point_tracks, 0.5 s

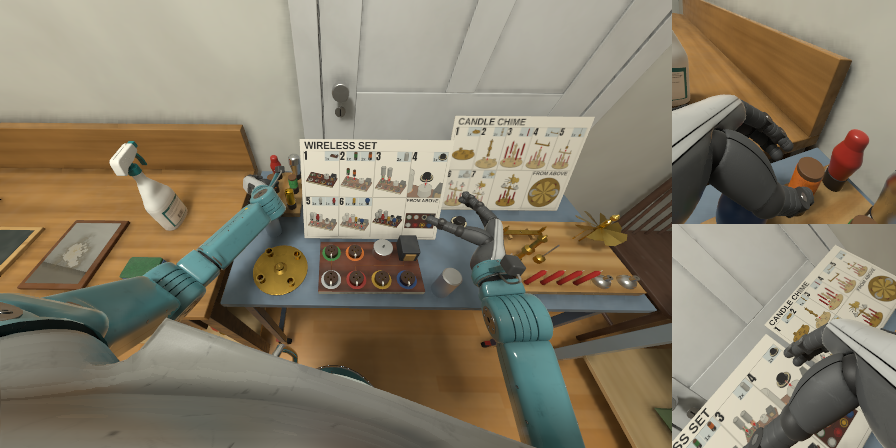R 239 -32 481, -59 -61 53, 81 -44 40, 96, tips 15 -12 123, 21 106 124, 4 106 125. L -231 -144 774, 20 -29 93, 97 22 -14, 43, tips 15 -18 124, 21 -76 125, 4 -76 125. Base. Camera 626, 0 -60 -80
0: (505.4, 245.7, 0.417)
1: (431.4, 219.6, 0.458)
2: (465.2, 196.9, 0.504)
3: (0.015, -0.012, 0.123)
4: (0.021, 0.106, 0.124)
5: (0.004, 0.106, 0.125)
10: (246.5, 185.2, 0.662)
11: (275.2, 182.1, 0.769)
12: (257.9, 178.4, 0.778)
13: (0.015, -0.018, 0.124)
14: (0.021, -0.076, 0.125)
15: (0.004, -0.076, 0.125)
base: (0.000, 0.000, 0.000)

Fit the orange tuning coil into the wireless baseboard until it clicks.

0: (505.4, 245.7, 0.417)
1: (431.4, 219.6, 0.458)
2: (465.3, 196.9, 0.504)
10: (252.3, 183.9, 0.690)
11: (279.3, 181.0, 0.798)
12: (262.5, 177.5, 0.807)
